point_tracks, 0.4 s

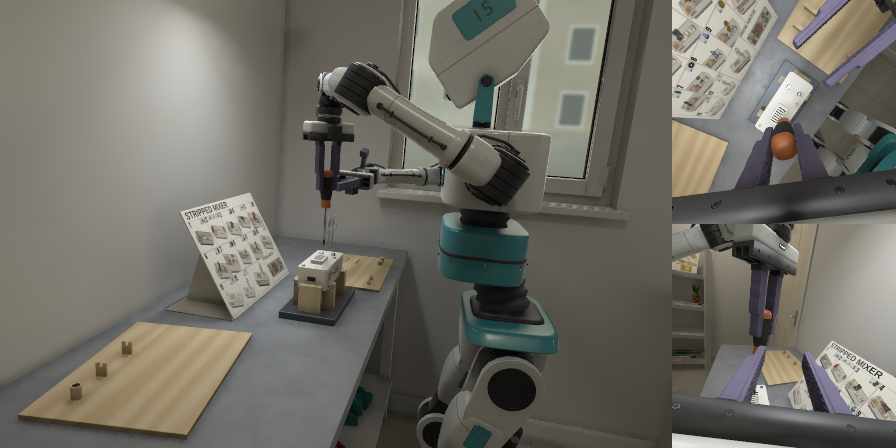R -18 -112 1368, -49 20 -85, -87 -15 47, 55. L -26 -102 1255, -5 97 22, 88 -6 46, 29. Base. Camera 486, 6 -98 -20
0: (348.2, 179.6, 1.469)
1: (340.0, 186.0, 1.350)
2: (317.8, 183.0, 1.385)
10: (327.6, 139.1, 1.228)
11: (333.4, 184.5, 1.266)
12: (317.1, 184.9, 1.243)
base: (0.000, 0.000, 0.000)

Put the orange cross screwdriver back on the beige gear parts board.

0: (340.2, 182.3, 1.392)
1: (330.6, 189.4, 1.273)
2: (307.3, 186.2, 1.308)
10: (306.7, 130.7, 1.179)
11: (306.7, 178.1, 1.213)
12: (301.8, 178.6, 1.196)
